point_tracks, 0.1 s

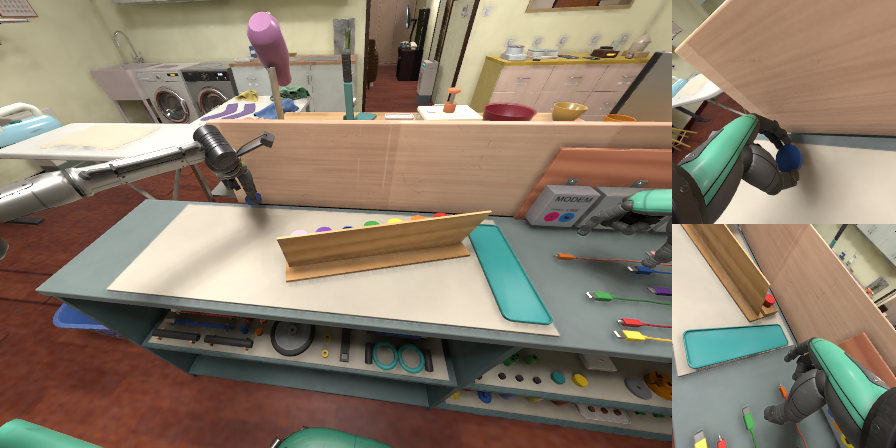R 516 38 413, 3 73 68, -54 -56 62, 52, tips 15 1 124, 15 93 126, 6 44 74, -10 40 66, -22 40 59. L -239 -82 640, 14 68 72, 46 60 -66, 39, tips 15 -18 124, 24 -72 125, 6 -73 125, -10 -41 58, -22 -41 53. Base. Head 12 34. Camera 464, -3 -73 -68
0: (682.2, 189.2, 0.331)
1: (642.5, 256.2, 0.390)
2: (590.7, 231.9, 0.435)
3: (0.015, 0.001, 0.124)
4: (0.015, 0.093, 0.126)
5: (0.006, 0.044, 0.074)
6: (-0.010, 0.040, 0.066)
7: (-0.022, 0.040, 0.059)
10: (231.8, 156.6, 0.554)
11: (253.8, 199.7, 0.621)
12: (249.3, 189.1, 0.659)
13: (0.015, -0.018, 0.124)
14: (0.024, -0.072, 0.125)
15: (0.006, -0.073, 0.125)
16: (-0.010, -0.041, 0.058)
17: (-0.022, -0.041, 0.053)
base: (0.000, 0.000, 0.000)
head: (0.202, 0.586)

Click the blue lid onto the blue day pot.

0: (682.3, 189.1, 0.331)
1: (642.5, 256.1, 0.390)
2: (590.8, 231.9, 0.435)
7: (-0.021, 0.040, 0.059)
10: (243.9, 159.0, 0.546)
11: (263.3, 201.8, 0.614)
12: (262.2, 192.9, 0.645)
13: (0.016, -0.031, 0.123)
14: (0.024, -0.066, 0.124)
15: (0.006, -0.067, 0.124)
16: (-0.010, -0.042, 0.056)
17: (-0.022, -0.042, 0.051)
